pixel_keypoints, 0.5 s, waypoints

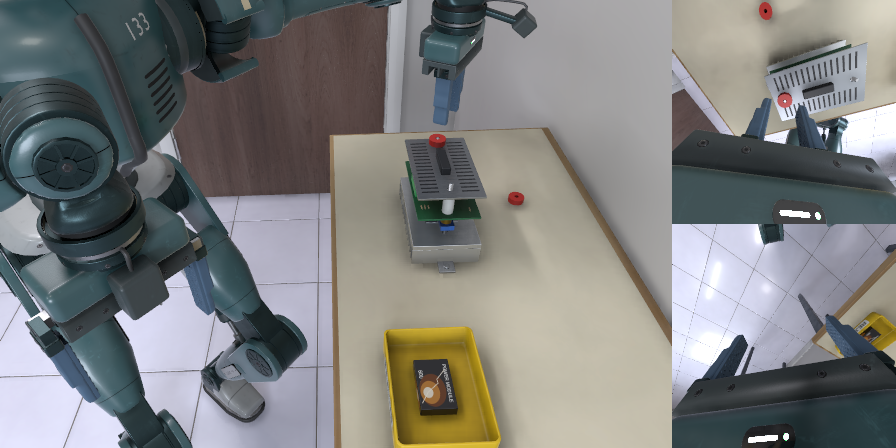R -167 103 463, 3 75 66, 67 -51 54, 110. L 164 -170 769, 3 75 66, -50 58 -64, 35. Base. Camera 1325, -3 -75 -66

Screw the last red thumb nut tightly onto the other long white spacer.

R269525500 L655198491653333490630309494
